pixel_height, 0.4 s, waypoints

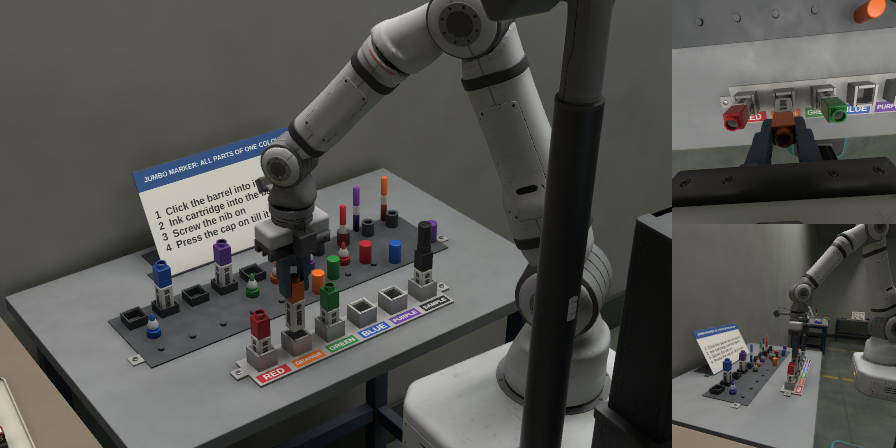R -74 911 1404, 0 100 0, 81 0 59, 23. Base. Camera 1036, 0 49 87, 100 1 0

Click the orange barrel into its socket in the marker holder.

R294291112500500500477
